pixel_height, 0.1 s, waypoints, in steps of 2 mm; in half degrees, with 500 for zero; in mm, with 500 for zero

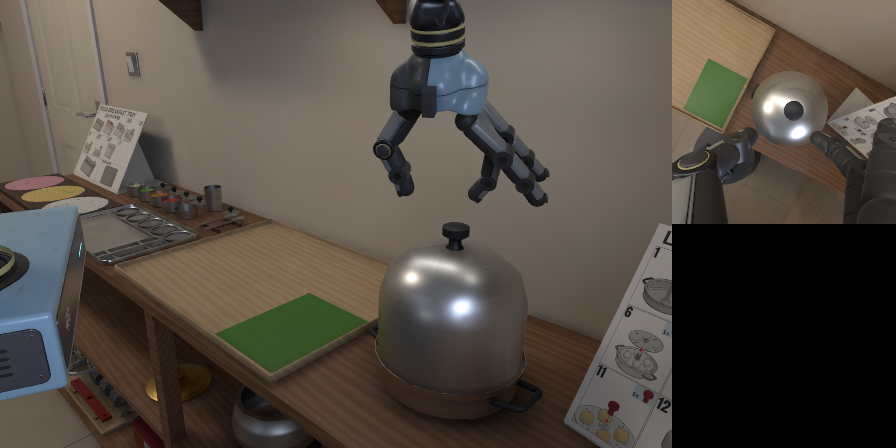R 135 184 671, 11 96 24, 93 -2 -36, 71, tips 0 -48 176, 30 120 161, 0 46 178, -30 121 160. Camera 1328, 0 34 94, 100 1 0

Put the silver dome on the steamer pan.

R431178577500500501527t500485500i500505495m500513500r500504497
